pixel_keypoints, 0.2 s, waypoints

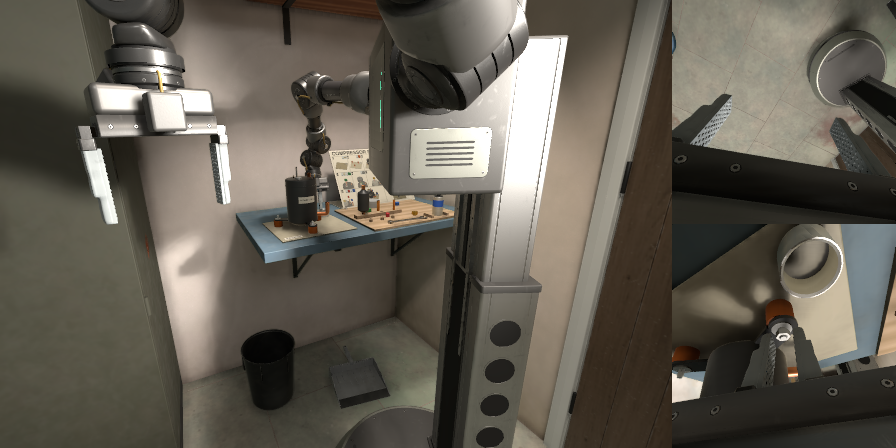R -78 -67 1285, 12 98 -17, 98 -9 20, 21. L -189 -26 360, 2 96 29, 74 -21 64, 110. Base. Camera 356, -3 -96 -28

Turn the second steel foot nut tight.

R474433496475475496485473503 L316298498390453498268482498 B500500500
